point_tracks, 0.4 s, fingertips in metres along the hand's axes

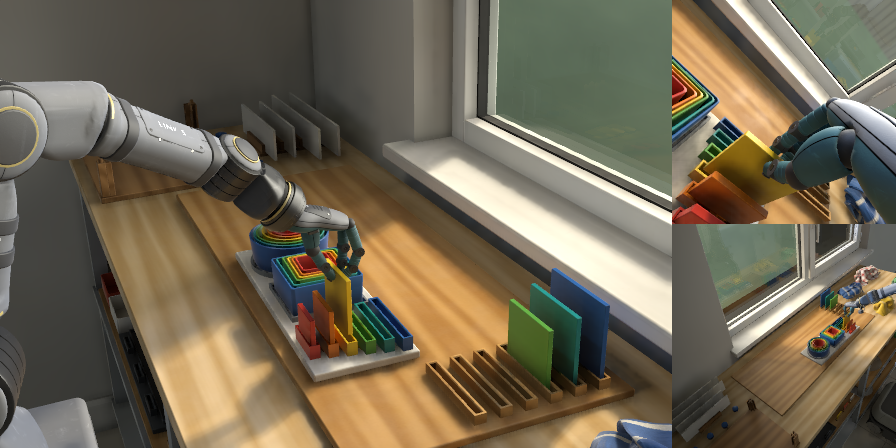R 1 61 1174, 19 88 44, 93 -31 21, 2, tips 13 31 105, 19 45 106, 3 47 105. Base. Camera 651, -4 -92 -39
0: (317.9, 188.0, 1.122)
1: (328.1, 272.3, 1.172)
2: (343.8, 266.9, 1.177)
3 thumb: (0.013, 0.031, 0.105)
4 index: (0.019, 0.045, 0.106)
5 middle: (0.003, 0.047, 0.105)
base: (0.000, 0.000, 0.000)

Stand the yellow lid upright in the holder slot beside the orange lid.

0: (319.6, 201.9, 1.129)
1: (330.7, 284.6, 1.180)
2: (344.9, 280.0, 1.183)
3 thumb: (0.015, 0.045, 0.099)
4 index: (0.017, 0.035, 0.102)
5 middle: (0.004, 0.042, 0.103)
